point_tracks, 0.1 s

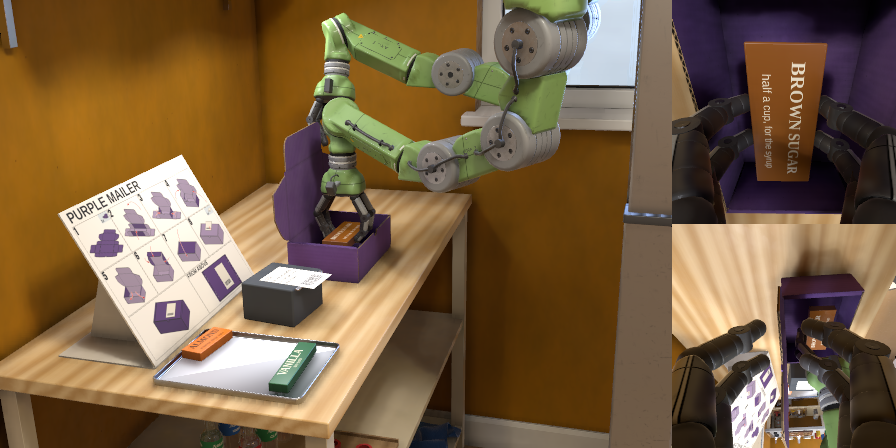R -10 -197 1975, -8 100 -2, 93 6 -36, 30, tips 18 -23 146, 18 23 146, -18 23 146, -18 -22 146. L 20 20 1855, 4 95 30, -93 -7 35, 53, tips 19 34 146, 18 -34 146, -18 -34 146, -18 35 146. Base. Camera 656, -4 -95 -31
0: (334.5, 87.9, 1.977)
1: (320.6, 138.6, 1.984)
2: (340.5, 139.2, 1.965)
3: (0.018, -0.023, 0.146)
4: (0.018, 0.023, 0.146)
5: (-0.018, 0.023, 0.146)
6: (-0.018, -0.022, 0.146)
10: (342.4, 179.0, 1.819)
11: (328.7, 230.7, 1.867)
12: (359.8, 233.2, 1.842)
13: (0.019, 0.034, 0.146)
14: (0.018, -0.034, 0.146)
15: (-0.018, -0.034, 0.146)
16: (-0.018, 0.035, 0.146)
base: (0.000, 0.000, 0.000)

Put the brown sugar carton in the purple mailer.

0: (334.5, 87.8, 1.977)
1: (320.8, 138.5, 1.983)
2: (340.5, 139.1, 1.965)
3: (0.018, -0.022, 0.147)
4: (0.018, 0.024, 0.147)
5: (-0.018, 0.022, 0.146)
6: (-0.018, -0.022, 0.147)
10: (342.8, 194.1, 1.829)
11: (331.9, 245.1, 1.876)
12: (356.8, 247.4, 1.856)
13: (0.019, 0.023, 0.144)
14: (0.018, -0.018, 0.143)
15: (-0.018, -0.018, 0.143)
16: (-0.018, 0.019, 0.143)
